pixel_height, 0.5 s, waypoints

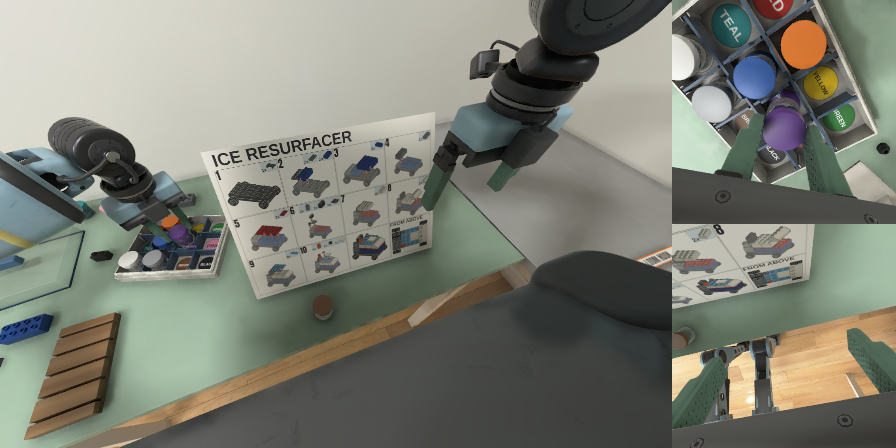R 189 234 236, 0 100 0, 95 0 33, 110. L -352 402 285, 0 100 0, 67 0 74, 37. Base. Camera 478, 0 80 60, 100 0 0

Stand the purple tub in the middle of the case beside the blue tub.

R463190244 L182235050499500500510 B500500500
